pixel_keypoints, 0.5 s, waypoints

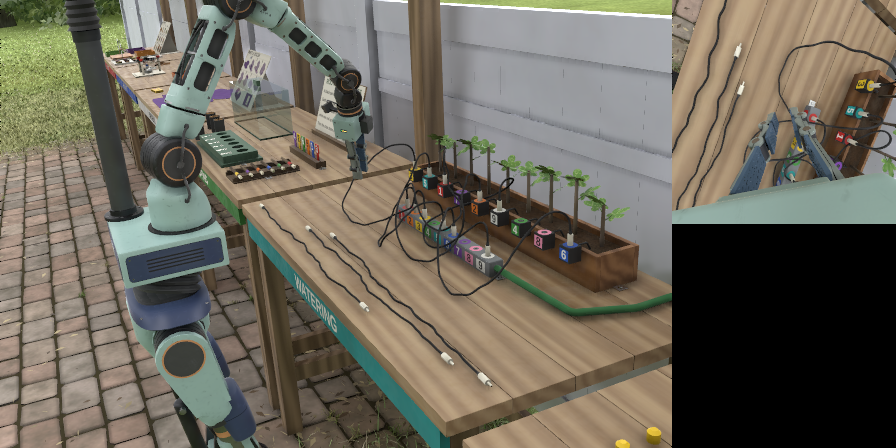R 64 -149 1879, 15 74 65, 44 -64 62, 24. Base. Camera 1595, -9 -93 -36

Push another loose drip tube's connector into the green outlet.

R514420467501470480515459476
